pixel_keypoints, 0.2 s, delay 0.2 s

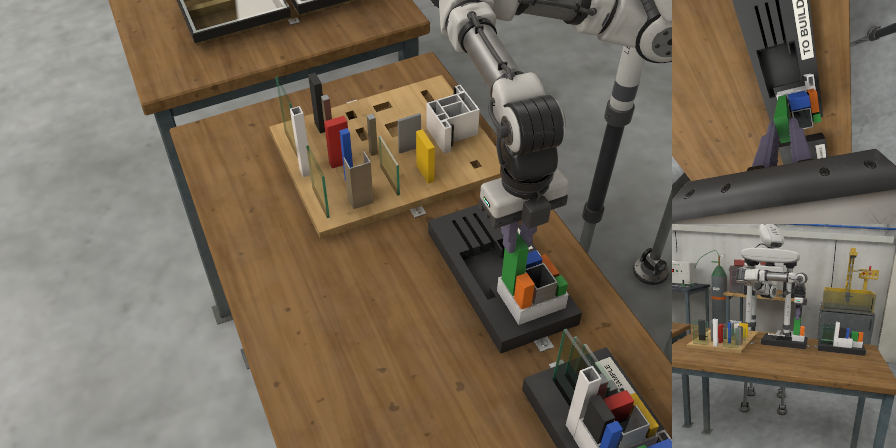R 265 24 1179, 8 66 75, 94 -30 17, 16. Base. Camera 1071, -8 -66 -74

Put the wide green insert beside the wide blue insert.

R685463523671548523683542520 B500500500
